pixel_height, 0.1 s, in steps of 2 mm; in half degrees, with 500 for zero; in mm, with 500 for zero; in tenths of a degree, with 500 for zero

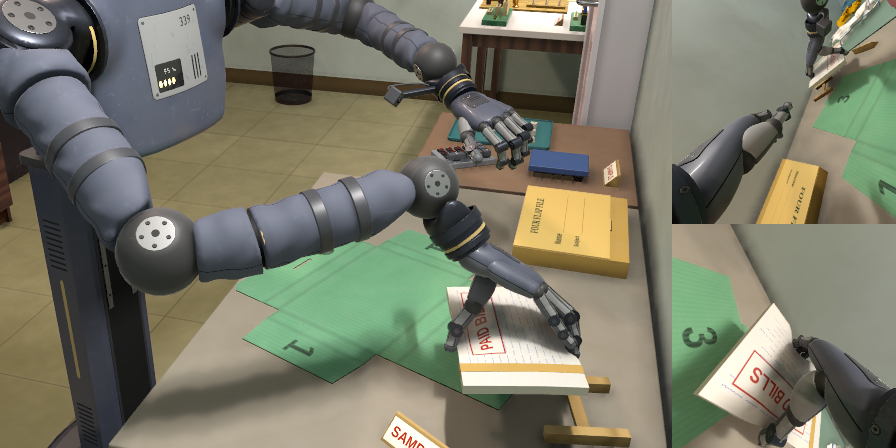R 211 557 770, -1 94 -34, 100 -1 -4, 96, tips 15 -23 117, 21 117 116, 4 115 119, -12 116 116, -28 108 99. L 258 487 1150, 35 89 -28, -32 40 86, 0, tips 64 -96 79, 23 -80 105, 4 -85 111, -13 -78 106, -32 -69 91. Base. Camera 1392, 0 45 89, 100 0 0

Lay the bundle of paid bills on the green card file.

R510349417500500500500t498502500i500491503m500495502r500499500l499502498 L496172452500500500500t500500500i500500500m500500500r500500500l500500501 B459500494
